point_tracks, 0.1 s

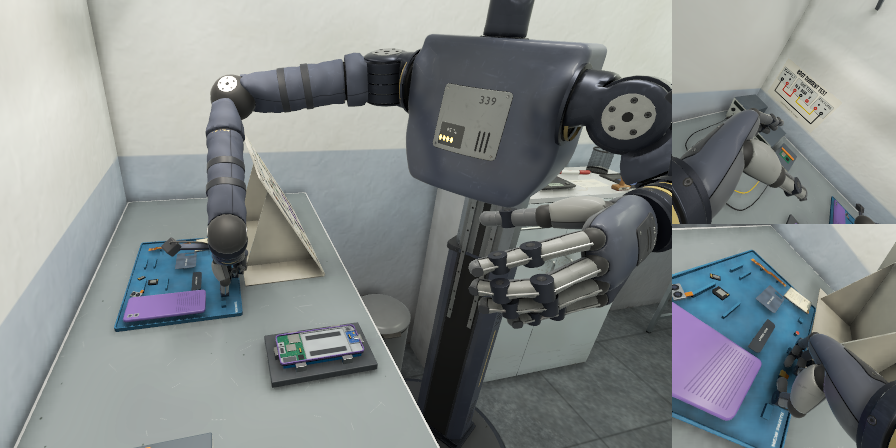R -252 148 903, -5 89 45, -28 -44 85, 9, tips 18 30 106, 18 64 108, 6 43 74, -10 40 66, -21 39 59. L 140 17 365, -90 9 43, 37 -39 84, 96, tips 15 12 123, 21 -106 124, 4 -106 125, -13 -107 122, -28 -104 102. Base. Camera 555, 5 -89 -45
0: (219.4, 242.1, 0.849)
1: (224.0, 292.1, 0.890)
2: (223.5, 284.7, 0.915)
3: (0.018, 0.030, 0.106)
4: (0.018, 0.064, 0.108)
5: (0.006, 0.043, 0.074)
6: (-0.010, 0.040, 0.066)
7: (-0.021, 0.039, 0.059)
10: (651.2, 230.4, 0.313)
11: (490.8, 217.7, 0.414)
12: (485.3, 273.3, 0.316)
13: (0.015, 0.012, 0.123)
14: (0.021, -0.106, 0.124)
15: (0.004, -0.106, 0.125)
16: (-0.013, -0.107, 0.122)
17: (-0.028, -0.104, 0.102)
base: (0.000, 0.000, 0.000)

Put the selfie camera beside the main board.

0: (219.4, 242.1, 0.849)
1: (224.0, 292.1, 0.891)
2: (223.4, 284.9, 0.915)
3: (0.018, 0.032, 0.106)
4: (0.018, 0.062, 0.108)
10: (651.4, 230.3, 0.313)
11: (491.0, 217.7, 0.414)
12: (485.5, 273.2, 0.316)
